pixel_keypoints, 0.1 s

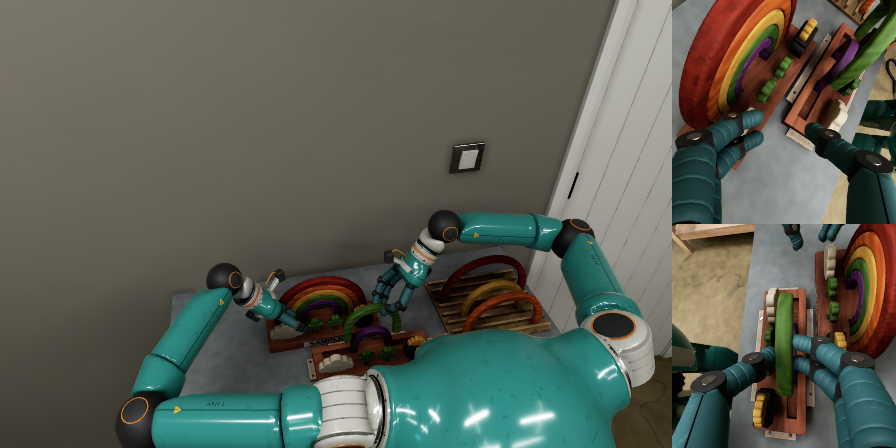R 109 189 1132, -54 79 31, -28 -51 81, 11, tips 0 -14 144, 12 15 146, -12 14 147. L -97 231 1154, 55 49 67, 62 29 -73, 40, tips 0 29 146, 12 -28 147, -12 -28 147. Base. Camera 1016, -1 -78 -63

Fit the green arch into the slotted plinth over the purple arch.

R576564500547626506545617498t500527485i500474487m500473486 L425615500466654498450635502t500500500i500500500m500500500
